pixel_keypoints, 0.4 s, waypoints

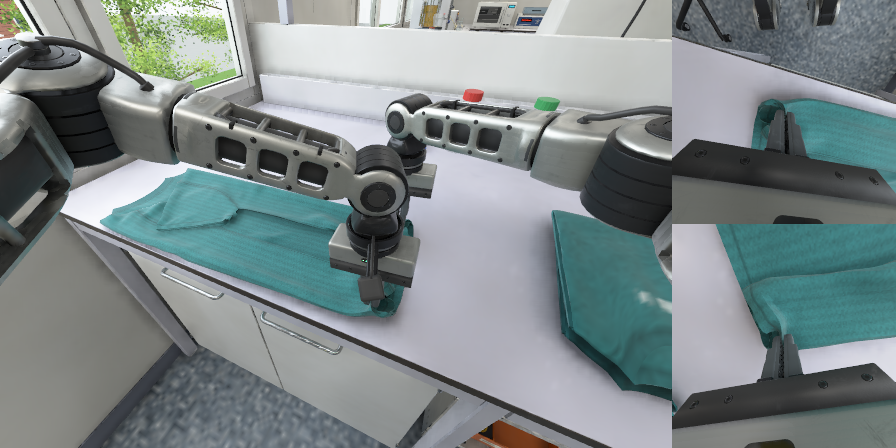R 134 -12 559, 7 77 63, -93 -18 33, 3. L 57 114 415, 7 77 63, -93 -19 32, 2. Base. Head 6 41. Camera 396, 0 -75 -66

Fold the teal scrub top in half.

R573398464576481463567480461 L542507451540597450552600451 B500500500
